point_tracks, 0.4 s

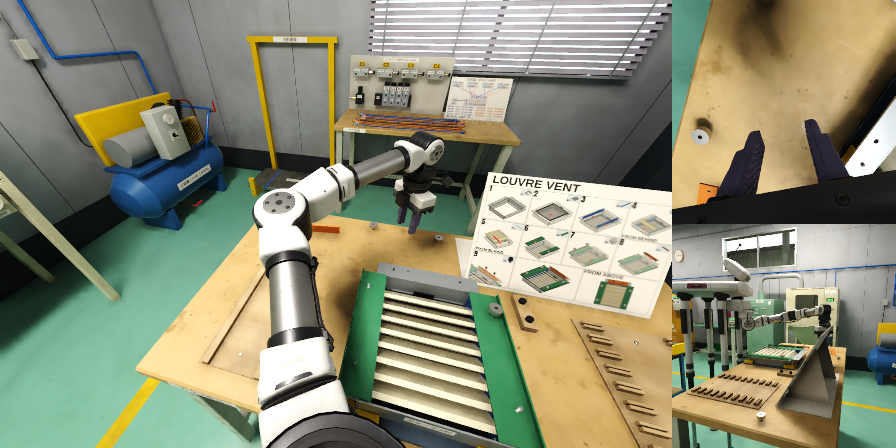R 202 1 690, 0 78 63, 40 57 -71, 40. Base. Head 0 39. Camera 549, 0 -78 -63
0: (414.3, 186.9, 0.615)
1: (399.4, 217.6, 0.712)
2: (412.3, 229.8, 0.668)
base: (0.000, 0.000, 0.000)
head: (-0.001, 0.681)

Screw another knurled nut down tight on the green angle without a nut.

0: (389.0, 172.2, 0.682)
1: (374.6, 204.2, 0.769)
2: (392.9, 209.5, 0.746)
